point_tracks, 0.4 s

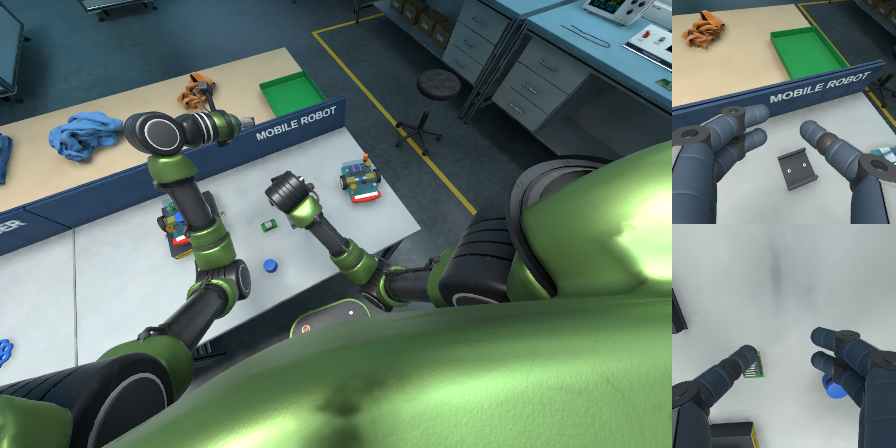R -142 -30 731, 0 43 90, 47 80 -38, 45, tips 0 -32 145, 12 31 146, -12 31 146. L -268 -274 599, -6 -49 87, 100 -7 4, 27, tips 0 22 145, 12 -21 146, -12 -22 146. Base. Camera 1633, 0 -43 -90
0: (283.9, 193.7, 0.623)
1: (287.7, 206.2, 0.744)
2: (295.6, 221.9, 0.719)
3: (0.000, -0.032, 0.145)
4: (0.012, 0.031, 0.146)
5: (-0.012, 0.031, 0.146)
10: (217.1, 125.4, 0.494)
11: (243.6, 120.1, 0.600)
12: (226.0, 121.0, 0.598)
13: (0.000, 0.022, 0.145)
14: (0.012, -0.021, 0.146)
15: (-0.012, -0.022, 0.146)
base: (0.000, 0.000, 0.000)

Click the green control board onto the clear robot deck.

0: (283.6, 194.0, 0.622)
1: (287.4, 206.5, 0.743)
2: (295.3, 222.2, 0.718)
10: (216.4, 125.6, 0.494)
11: (243.1, 120.3, 0.599)
12: (225.5, 121.1, 0.598)
base: (0.044, 0.080, 0.000)
